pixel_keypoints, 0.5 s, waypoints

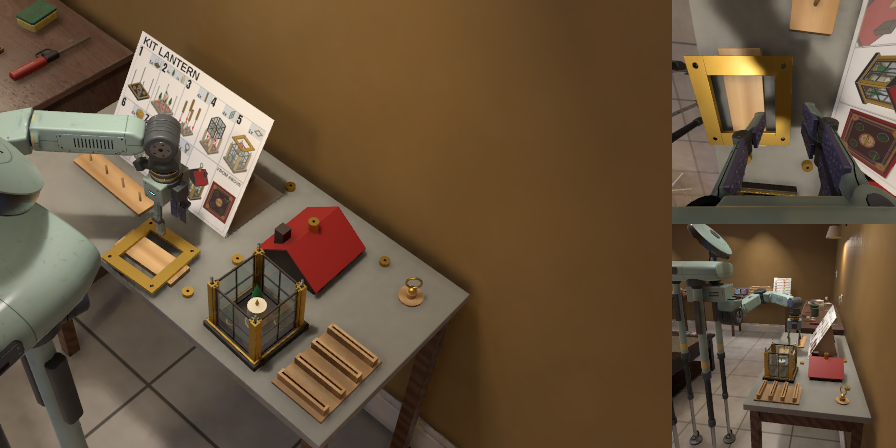R -358 -9 1859, -8 65 76, 59 -58 56, 46. Base. Camera 1504, 8 -65 -75

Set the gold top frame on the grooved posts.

R332460521327526522344505518
